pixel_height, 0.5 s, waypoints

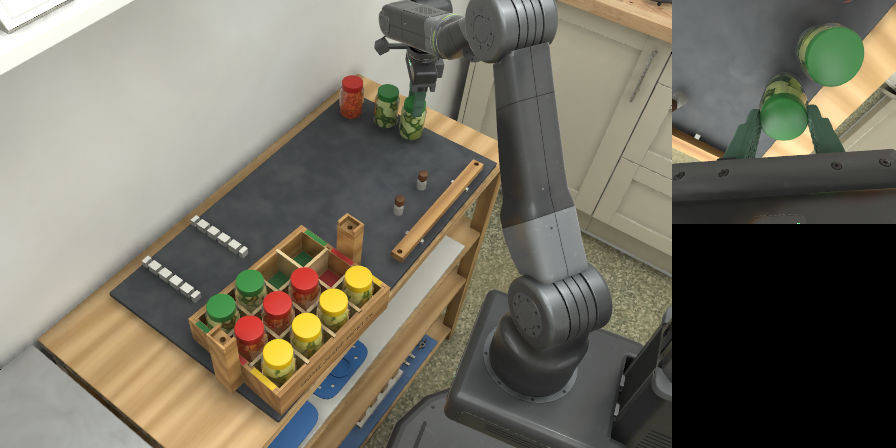R 201 947 1147, 0 100 0, -7 0 100, 47. Base. Camera 1056, 2 77 64, 100 -3 0

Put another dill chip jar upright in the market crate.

R411081189501500500490 B500500500
